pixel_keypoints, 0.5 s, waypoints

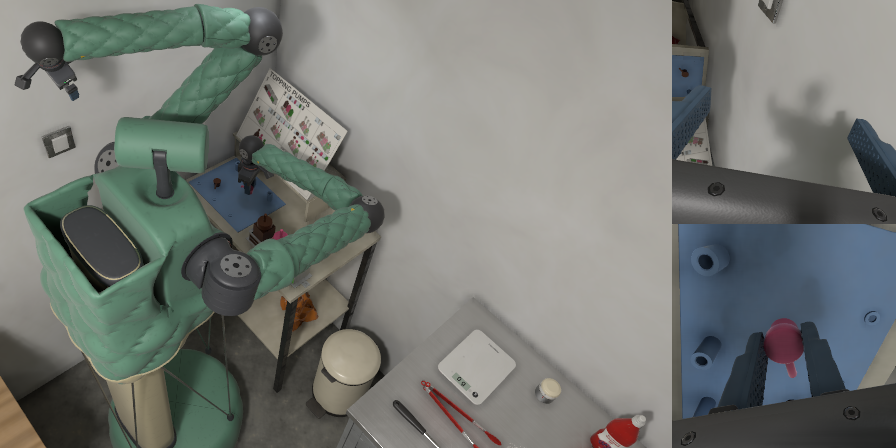R -325 -135 2182, -15 63 77, -34 70 -63, 28. L -687 -365 1433, -30 10 95, -60 -79 -11, 110. Base. Camera 1713, 15 -63 -76

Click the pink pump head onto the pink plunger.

R419396458420426458417436461 L216252500 B500500500
